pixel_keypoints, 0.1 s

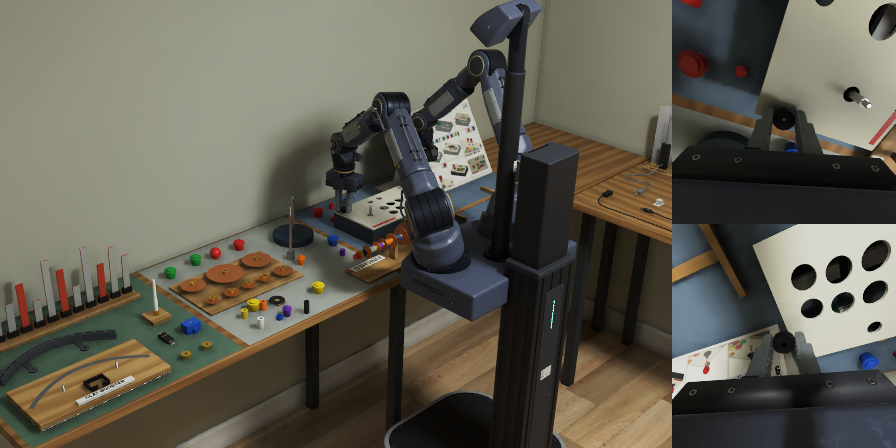R 269 -148 3199, -7 84 54, -89 20 -42, 25. L 26 -52 3065, 0 90 44, 85 23 -48, 26. Base. Camera 1372, 0 -90 -44

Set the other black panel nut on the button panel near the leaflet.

R573384506574429505564432507 L507424500511477501502473499 B500500500
